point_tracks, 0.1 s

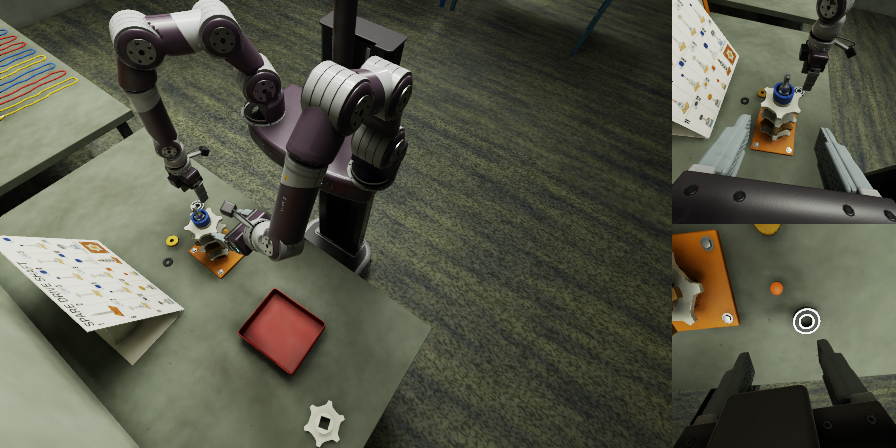R -474 -105 1066, -4 52 85, -85 -47 24, 72. L -253 5 765, -68 -13 72, 59 -67 44, 71. Base. Camera 1001, 4 -52 -85
0: (180.1, 167.5, 0.963)
1: (203.8, 197.7, 1.054)
2: (183.4, 185.5, 1.077)
10: (255.0, 232.8, 0.679)
11: (243.5, 212.8, 0.785)
12: (215.5, 238.4, 0.745)
base: (0.000, 0.000, 0.000)

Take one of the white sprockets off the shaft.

0: (178.7, 160.2, 0.913)
1: (203.9, 192.4, 1.004)
2: (182.7, 179.8, 1.027)
10: (255.0, 232.6, 0.678)
11: (243.5, 212.7, 0.785)
12: (215.5, 238.3, 0.744)
